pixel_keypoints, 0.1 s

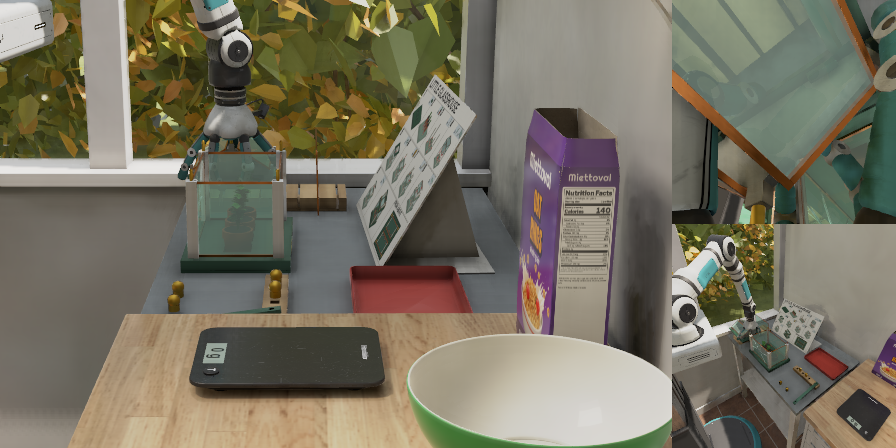R -198 -83 2124, -1 95 31, 2 31 -95, 47, tips 0 -37 146, 94 -30 142, 16 24 145, -16 24 146, -95 -31 142. Base. Camera 594, 1 -96 -28

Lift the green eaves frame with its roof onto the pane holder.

R394360503397446500395458507t500533482i495502503m506474490r494474491l505502503 B500500500
